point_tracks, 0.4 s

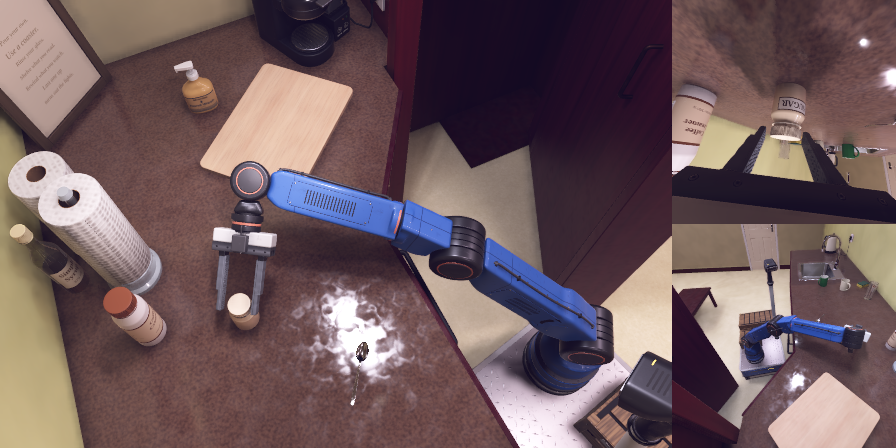R -214 179 1210, -11 99 3, 98 12 -13, 66. Camera 2155, -5 -48 -87
0: (242.7, 250.8, 1.206)
1: (217.8, 302.9, 1.215)
2: (255.7, 308.3, 1.204)

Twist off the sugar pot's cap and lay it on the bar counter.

0: (258.8, 256.2, 1.196)
1: (220.7, 295.9, 1.222)
2: (252.0, 315.1, 1.196)
